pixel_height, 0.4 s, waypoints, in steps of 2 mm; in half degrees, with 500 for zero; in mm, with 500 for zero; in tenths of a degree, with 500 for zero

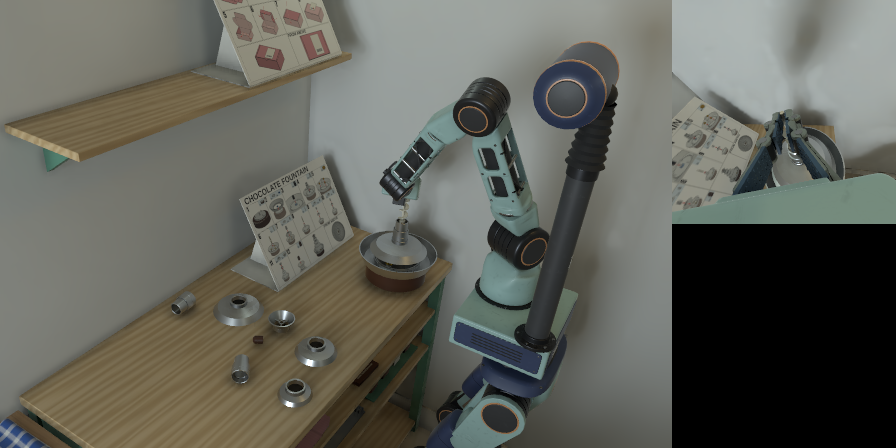R 254 799 1619, 22 47 86, 97 1 -25, 7. Base. Camera 1897, 3 50 87, 100 -6 0

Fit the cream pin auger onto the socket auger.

R405188549500500500523 B500500500
